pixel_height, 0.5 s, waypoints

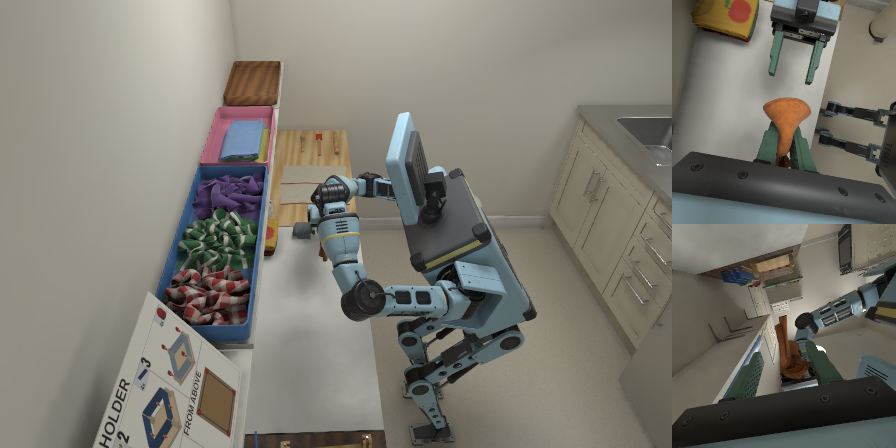R -25 1068 1315, 4 -1 -100, 100 -1 4, 59. L -13 1001 1216, -7 94 34, 100 5 6, 16. Base. Camera 1348, 1 62 78, 100 -2 0

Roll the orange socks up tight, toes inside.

R323238280500501499494 L326232347500500500499 B500500500
